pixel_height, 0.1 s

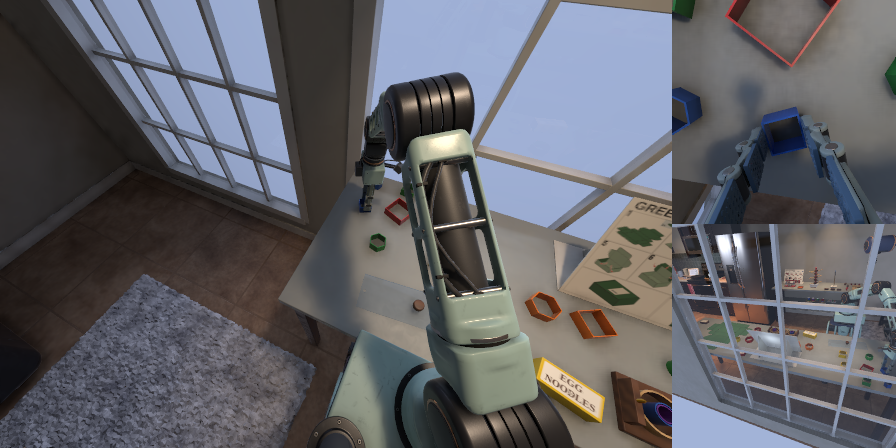R 109 665 567, -1 100 -1, 4 -1 -100, 40. Base. Camera 710, 0 82 57, 100 0 0

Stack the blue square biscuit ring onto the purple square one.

R366198050500500500490
